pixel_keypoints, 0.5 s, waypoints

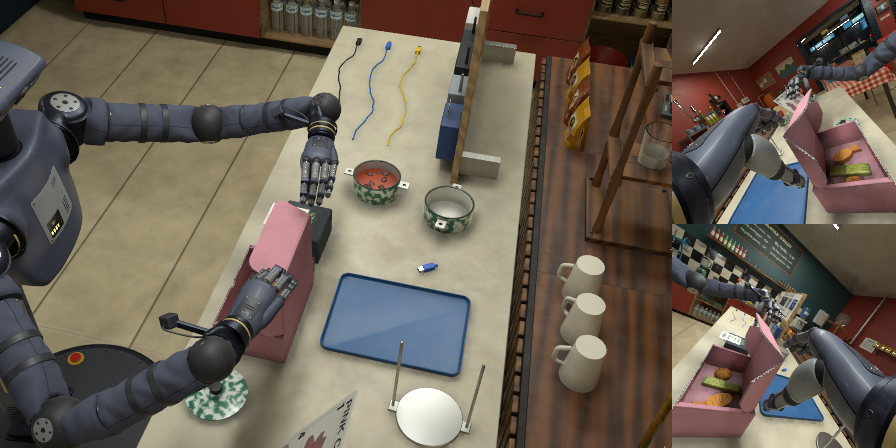R -135 139 1367, 15 14 98, 42 -90 7, 89, tips 15 -5 125, 21 99 126, 4 99 126, -12 100 122, -28 100 105. L -64 -57 1575, -16 98 9, -6 -10 99, 91, tips 15 6 125, 21 -100 125, 4 -99 125, -12 -100 122, -28 -100 105. Base. Camera 1280, 3 -72 -69

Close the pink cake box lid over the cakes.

R409607500413654500440569500t500500500i500500500m500500500r500500500l500500500 L478376501469457501469462501t500500500i500500500r500500500l500499500 B500500500
